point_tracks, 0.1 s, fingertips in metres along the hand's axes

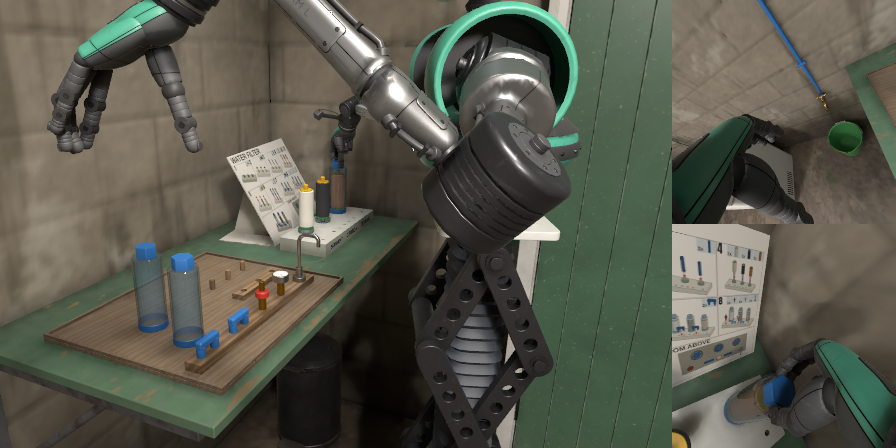R 7 -207 1748, -1 95 30, -23 -30 93, 33, tips 13 23 124, 24 72 125, 7 72 125, -10 41 59, -21 40 53. L -205 -87 534, -1 95 30, 100 3 -7, 96, tips 15 12 123, 21 -106 124, 4 -106 125, -13 -107 122, -28 -104 102. Base. Camera 542, 1 -95 -30
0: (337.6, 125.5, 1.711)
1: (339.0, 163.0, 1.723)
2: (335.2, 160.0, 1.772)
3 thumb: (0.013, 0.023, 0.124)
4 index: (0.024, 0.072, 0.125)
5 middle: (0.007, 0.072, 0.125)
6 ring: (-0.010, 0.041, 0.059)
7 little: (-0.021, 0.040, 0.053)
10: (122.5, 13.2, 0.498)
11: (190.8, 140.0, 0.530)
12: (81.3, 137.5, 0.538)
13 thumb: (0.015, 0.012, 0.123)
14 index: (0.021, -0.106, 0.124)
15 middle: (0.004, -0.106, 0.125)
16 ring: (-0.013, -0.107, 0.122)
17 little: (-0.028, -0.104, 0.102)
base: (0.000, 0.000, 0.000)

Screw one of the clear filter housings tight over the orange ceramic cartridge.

0: (337.7, 125.3, 1.712)
1: (339.1, 162.8, 1.723)
2: (335.2, 159.7, 1.774)
3 thumb: (0.015, 0.022, 0.124)
4 index: (0.024, 0.073, 0.125)
5 middle: (0.007, 0.073, 0.125)
6 ring: (-0.010, 0.041, 0.060)
7 little: (-0.021, 0.041, 0.054)
10: (123.0, 13.1, 0.498)
11: (191.2, 139.9, 0.530)
12: (81.7, 137.3, 0.538)
